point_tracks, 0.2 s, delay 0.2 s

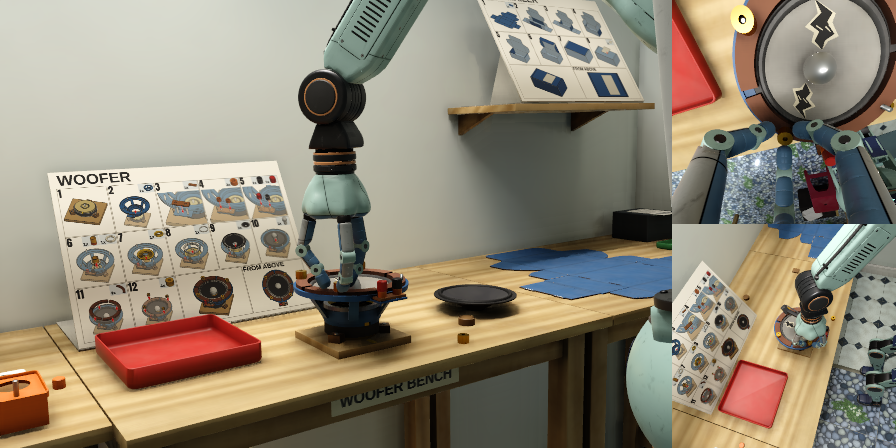R 3 77 961, 3 99 14, 97 0 -25, 22, tips 0 -19 147, 17 10 147, -16 10 146. Base. Camera 321, -3 -99 -14
0: (334.7, 192.9, 0.945)
1: (322.9, 277.4, 0.967)
2: (352.1, 278.2, 0.956)
3: (0.000, -0.019, 0.147)
4: (0.017, 0.010, 0.147)
5: (-0.016, 0.010, 0.146)
base: (0.000, 0.000, 0.000)

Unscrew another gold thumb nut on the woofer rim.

0: (335.3, 192.9, 0.944)
1: (331.1, 277.7, 0.963)
2: (344.9, 278.1, 0.958)
3: (0.000, -0.011, 0.145)
4: (0.008, 0.005, 0.144)
5: (-0.009, 0.005, 0.145)
